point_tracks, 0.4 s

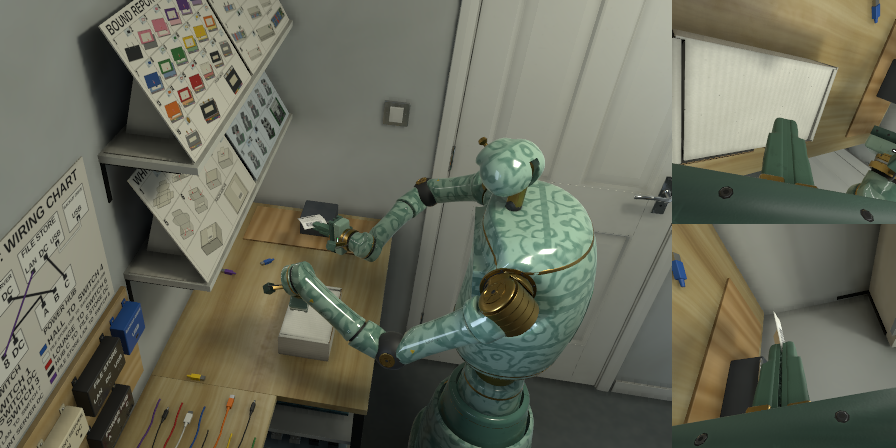R -60 7 1974, -75 -30 58, -6 -85 -52, 0. L -88 206 1723, 2 34 94, 16 -93 33, 0. Base. Camera 1375, 5 -79 -61
0: (344.7, 237.0, 1.904)
1: (316.4, 227.8, 1.979)
2: (316.0, 222.5, 1.969)
10: (300.2, 286.2, 1.610)
11: (304.0, 293.2, 1.727)
12: (302.8, 300.1, 1.720)
base: (0.000, 0.000, 0.000)

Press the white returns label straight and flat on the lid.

0: (358.1, 248.5, 1.849)
1: (319.8, 252.5, 1.879)
2: (318.7, 247.1, 1.869)
10: (298.9, 286.6, 1.612)
11: (302.8, 293.6, 1.728)
12: (301.6, 300.5, 1.721)
